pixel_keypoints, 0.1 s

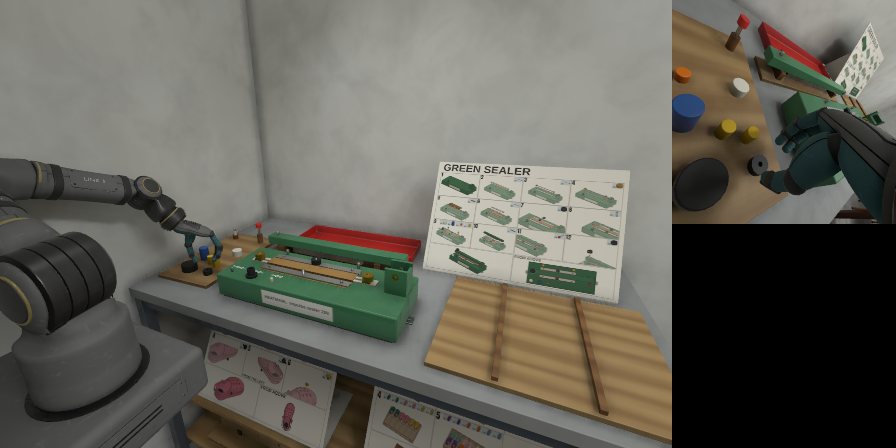R -344 88 890, 3 94 35, 97 -11 20, 34, tips 13 16 104, 20 63 105, 6 63 105. Base. Camera 437, -3 -94 -34

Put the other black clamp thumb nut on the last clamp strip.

R363493508361559507380556505t500500500i500500500m500500500 B500500500
